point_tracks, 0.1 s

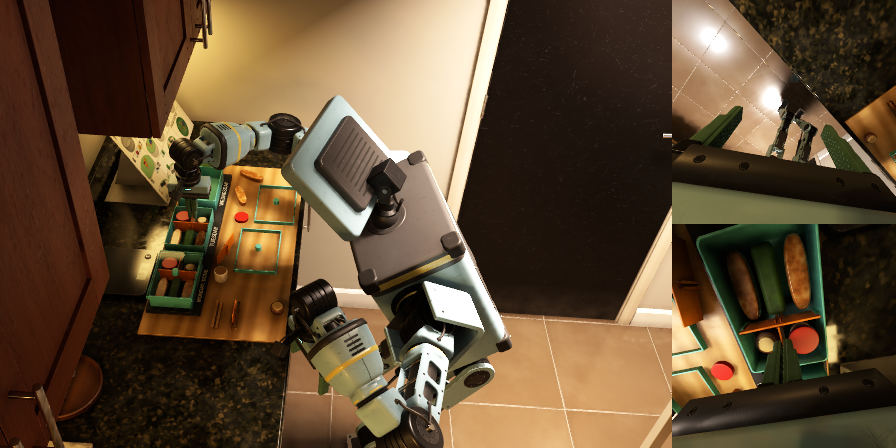R -410 -32 2051, -5 74 67, -100 -6 -2, 2. L -56 301 1504, -6 74 67, -50 -61 62, 110. Base. Camera 1446, 6 -74 -67
0: (188.0, 179.1, 1.971)
1: (195.3, 212.1, 2.052)
2: (187.8, 211.6, 2.051)
10: (310.5, 330.0, 1.423)
11: (293.7, 344.5, 1.544)
12: (323.5, 389.7, 1.464)
base: (0.000, 0.000, 0.000)

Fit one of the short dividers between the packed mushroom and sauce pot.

0: (188.0, 178.8, 1.970)
1: (197.2, 211.9, 2.051)
2: (185.8, 211.3, 2.051)
10: (310.5, 330.1, 1.423)
11: (293.6, 344.5, 1.543)
12: (323.5, 389.8, 1.463)
